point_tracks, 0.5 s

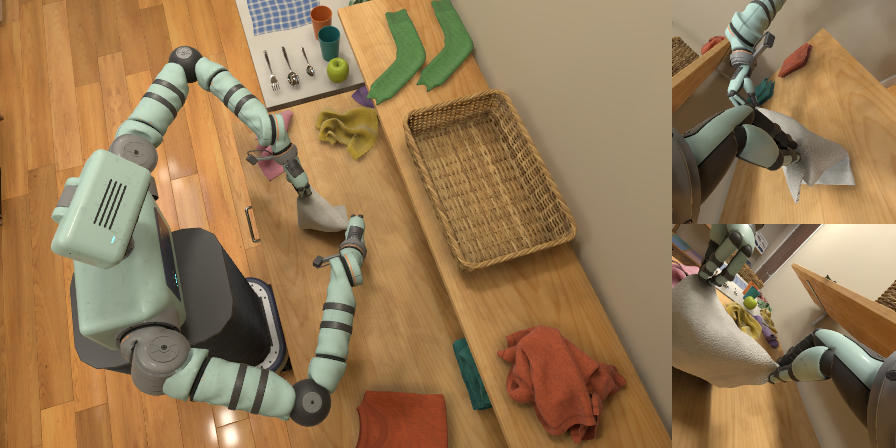R 56 8 1254, 14 -2 99, 20 -98 -5, 0, tips 13 31 106, 18 43 106, 7 44 107. L -91 -82 1301, 11 46 88, -64 -65 42, 0, tips 13 -27 105, 18 -40 105, 4 -39 105. Base. Camera 2130, -4 -38 -93
0: (351.3, 227.0, 1.136)
1: (355.6, 229.7, 1.255)
2: (357.2, 222.2, 1.254)
3: (0.013, 0.031, 0.106)
4: (0.018, 0.043, 0.106)
5: (0.007, 0.044, 0.107)
10: (293.1, 168.0, 1.195)
11: (299.0, 190.6, 1.305)
12: (303.5, 195.2, 1.296)
13: (0.013, -0.027, 0.105)
14: (0.018, -0.040, 0.105)
15: (0.004, -0.039, 0.105)
base: (0.000, 0.000, 0.000)

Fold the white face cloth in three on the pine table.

0: (358.2, 223.3, 1.084)
1: (366.4, 233.0, 1.199)
2: (369.9, 225.8, 1.199)
3: (0.016, 0.065, 0.092)
4: (0.015, 0.023, 0.097)
5: (0.004, 0.031, 0.100)
10: (311.3, 158.8, 1.161)
11: (316.7, 183.1, 1.271)
12: (322.3, 186.8, 1.263)
13: (0.015, -0.055, 0.093)
14: (0.015, -0.023, 0.096)
15: (0.004, -0.030, 0.100)
